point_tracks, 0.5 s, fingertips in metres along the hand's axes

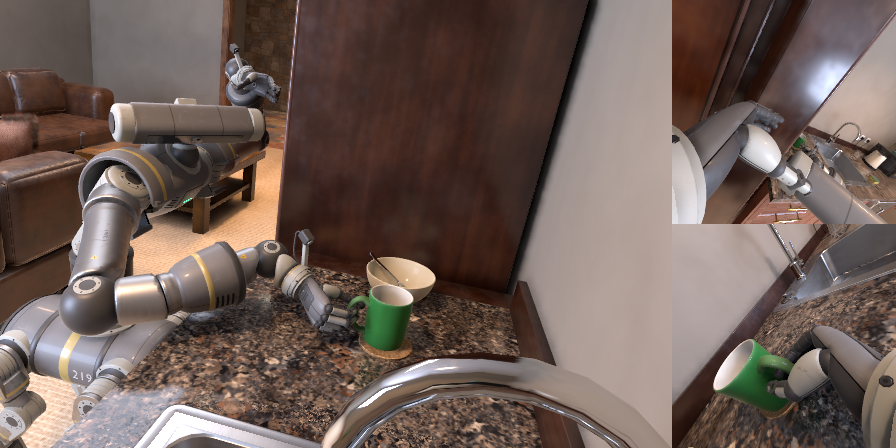R 44 161 858, 93 31 22, 3 51 -86, 2, tips 12 17 104, 17 28 91, 4 33 92, -5 25 72, -16 30 75. L -212 -359 1266, -9 57 -82, -99 -9 5, 81, tips 13 10 103, 18 -89 104, 3 -89 105, -11 -90 102, -24 -88 86. Camera 499, 13 -93 -34
0: (296.7, 293.7, 0.832)
1: (359.0, 308.2, 0.867)
2: (359.8, 316.3, 0.849)
3 thumb: (0.012, 0.017, 0.104)
4 index: (0.017, 0.028, 0.091)
5 middle: (0.004, 0.033, 0.092)
6 ring: (-0.005, 0.025, 0.072)
7 little: (-0.016, 0.030, 0.075)
10: (264.9, 73.9, 1.364)
11: (236.8, 86.5, 1.268)
12: (274.1, 89.5, 1.263)
13 thumb: (0.013, 0.010, 0.103)
14 index: (0.018, -0.089, 0.104)
15 middle: (0.003, -0.089, 0.105)
16 ring: (-0.011, -0.090, 0.102)
17 little: (-0.024, -0.088, 0.086)

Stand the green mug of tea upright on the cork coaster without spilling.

0: (296.2, 292.1, 0.834)
1: (358.8, 306.2, 0.869)
2: (359.5, 316.8, 0.844)
3 thumb: (0.012, 0.016, 0.104)
4 index: (0.017, 0.036, 0.095)
5 middle: (0.003, 0.040, 0.100)
6 ring: (-0.010, 0.029, 0.079)
7 little: (-0.015, 0.031, 0.075)
10: (264.7, 73.8, 1.364)
11: (236.6, 86.4, 1.268)
12: (273.9, 89.4, 1.263)
